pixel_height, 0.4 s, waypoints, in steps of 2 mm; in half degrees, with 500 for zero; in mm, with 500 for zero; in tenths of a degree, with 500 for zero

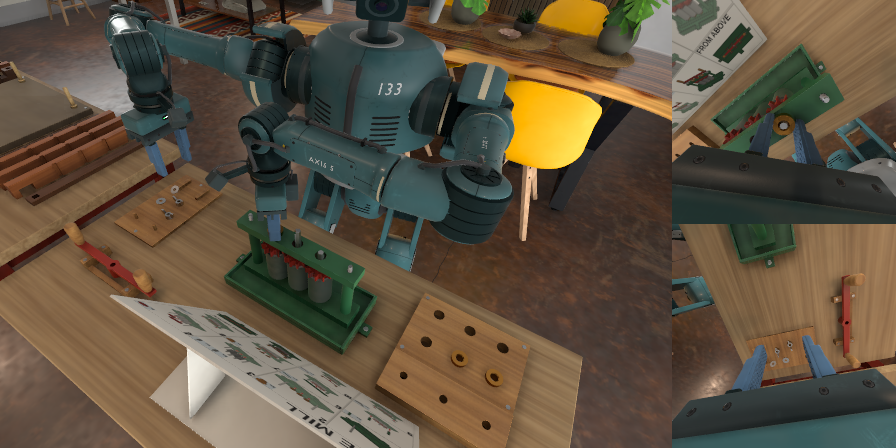R -303 449 595, 0 100 0, -53 0 -85, 51. L -92 498 470, -1 100 -1, -14 1 99, 28. Base. Camera 1475, 3 72 70, 100 -5 0

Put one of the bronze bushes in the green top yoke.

R173160513 L274226489500500500513 B500500500
